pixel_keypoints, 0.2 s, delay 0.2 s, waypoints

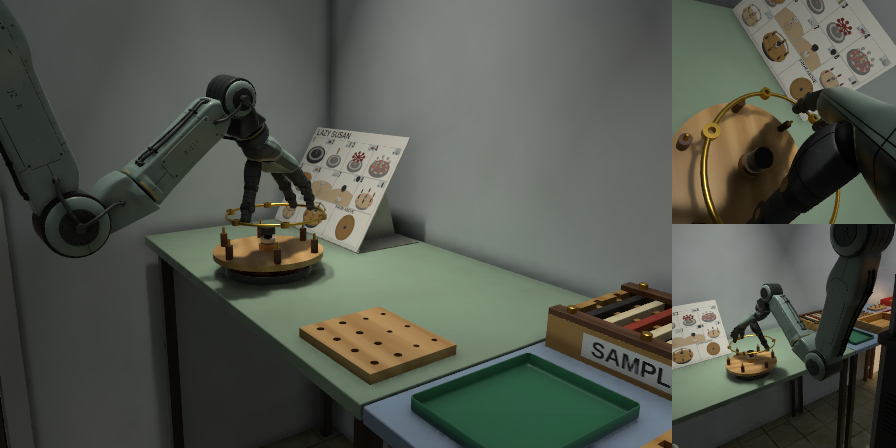R -133 -21 1169, 4 99 16, 51 -15 85, 115, tips 24 -20 145, 29 151 135, 6 183 122, -18 147 138. Base. Camera 380, 1 -97 -23

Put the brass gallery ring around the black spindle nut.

R424411512406505512446491512t502485493i501507495m500499500r498508495 B500500500
